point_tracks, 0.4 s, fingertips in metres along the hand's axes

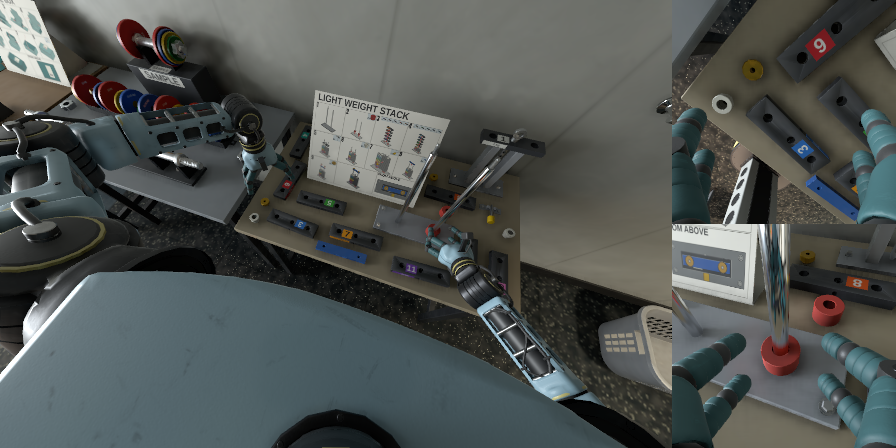R 332 36 705, 0 -53 85, 100 0 0, 56, tips 19 -36 131, 19 36 131, -19 36 131, -19 -35 131. L -203 -138 684, 0 44 90, 91 -38 18, 112, tips 19 66 131, 19 -66 131, -19 -66 131, -19 66 131. Base. Camera 713, 0 -44 -90
0: (458.4, 260.3, 0.604)
1: (428.6, 234.5, 0.705)
2: (452.6, 234.5, 0.705)
3 thumb: (0.019, -0.036, 0.131)
4 index: (0.019, 0.036, 0.131)
5 middle: (-0.019, 0.036, 0.131)
6 ring: (-0.019, -0.035, 0.131)
10: (256.0, 148.8, 0.577)
11: (288.9, 170.6, 0.697)
12: (247.4, 185.4, 0.672)
13 thumb: (0.019, 0.066, 0.131)
14 index: (0.019, -0.066, 0.131)
15 middle: (-0.019, -0.066, 0.131)
16 ring: (-0.019, 0.066, 0.131)
base: (0.000, 0.000, 0.000)

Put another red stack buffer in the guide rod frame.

0: (487.9, 252.3, 0.570)
1: (454.3, 226.6, 0.675)
2: (480.8, 226.6, 0.669)
6 ring: (-0.019, -0.036, 0.131)
10: (256.1, 148.8, 0.577)
11: (289.0, 170.6, 0.697)
12: (247.5, 185.3, 0.673)
